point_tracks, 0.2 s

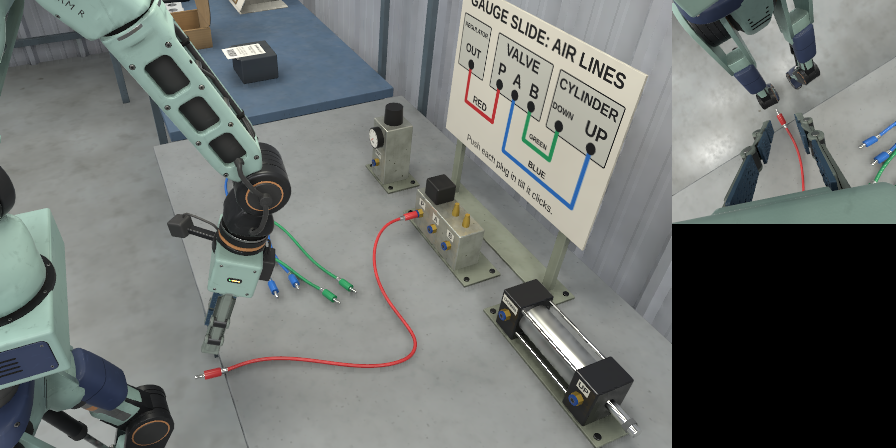R -181 154 847, -32 74 59, -9 -64 77, 40. Base. Camera 760, 0 -77 -64
0: (230.2, 270.8, 0.777)
1: (211.3, 343.3, 0.824)
2: (214.5, 311.8, 0.870)
base: (0.000, 0.000, 0.000)

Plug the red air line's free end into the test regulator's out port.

0: (226.3, 282.0, 0.788)
1: (210.9, 355.6, 0.831)
2: (208.1, 324.4, 0.876)
